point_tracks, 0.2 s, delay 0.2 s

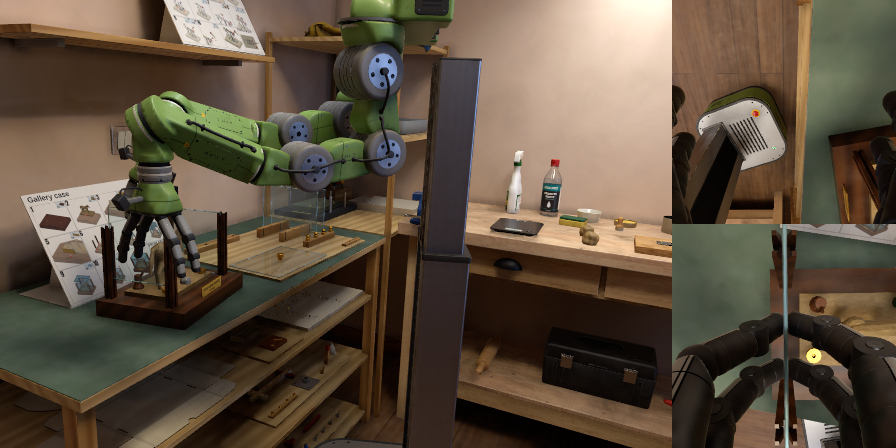R -452 -16 1243, -39 87 29, 25 -21 95, 0, tips 18 -5 146, 18 8 146, -18 8 146, -18 -5 146. L -328 68 1011, -4 97 23, -87 -14 47, 126, tips 18 74 147, 18 -74 147, -18 -74 147, -18 74 147. Base. Camera 1356, 4 -97 -23
0: (152.0, 168.4, 1.208)
1: (133.8, 216.8, 1.234)
2: (139.0, 215.1, 1.253)
3: (0.018, -0.005, 0.146)
4: (0.018, 0.008, 0.146)
5: (-0.018, 0.008, 0.146)
6: (-0.018, -0.005, 0.146)
10: (154.8, 195.9, 0.983)
11: (129.9, 253.0, 1.045)
12: (186.7, 267.0, 0.976)
13: (0.018, 0.074, 0.147)
14: (0.018, -0.074, 0.147)
15: (-0.018, -0.074, 0.147)
16: (-0.018, 0.074, 0.147)
base: (0.000, 0.000, 0.000)

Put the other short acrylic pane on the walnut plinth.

0: (152.9, 189.2, 1.219)
1: (134.7, 236.6, 1.244)
2: (139.9, 234.7, 1.263)
3: (0.018, 0.012, 0.136)
4: (0.018, -0.020, 0.129)
5: (-0.018, -0.020, 0.130)
6: (-0.018, 0.021, 0.130)
10: (154.8, 196.0, 0.983)
11: (130.0, 253.1, 1.045)
12: (186.7, 267.0, 0.976)
